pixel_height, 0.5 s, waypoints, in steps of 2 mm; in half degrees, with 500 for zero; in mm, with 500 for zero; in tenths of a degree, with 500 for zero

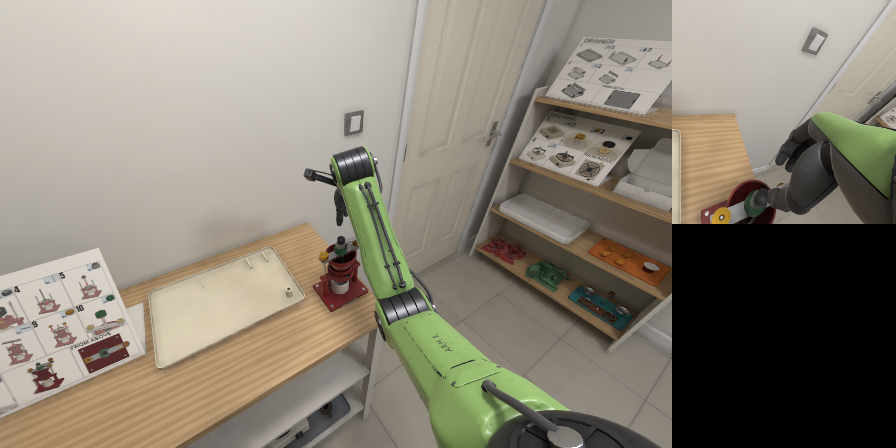R 15 421 587, -13 99 3, 22 0 98, 29, tips 15 25 125, 23 68 125, 6 69 125, -10 40 66. Base. Camera 1581, 0 61 80, 100 0 0

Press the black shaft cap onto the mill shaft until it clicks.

R341213583502510508501t499500500i500500500m500500500r500500498 B500500500
